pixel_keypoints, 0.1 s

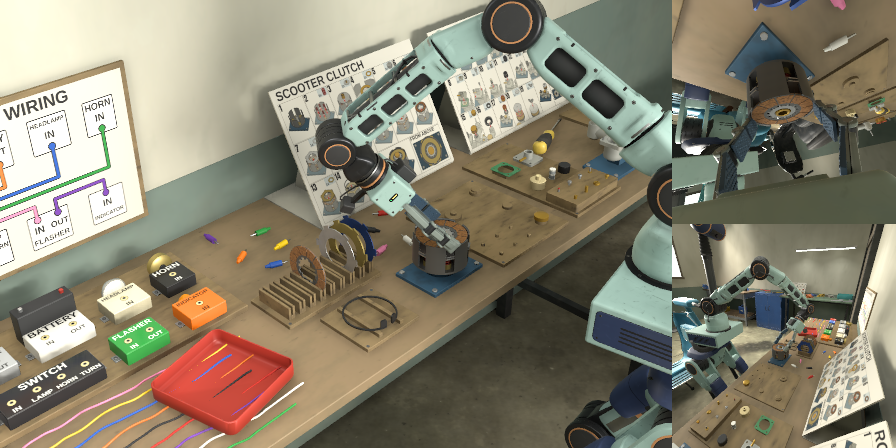R 193 8 1597, 69 51 51, -23 -51 83, 96. Base. Camera 1778, -2 -85 -53

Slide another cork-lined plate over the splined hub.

R560455500613530502593484499 B500500500
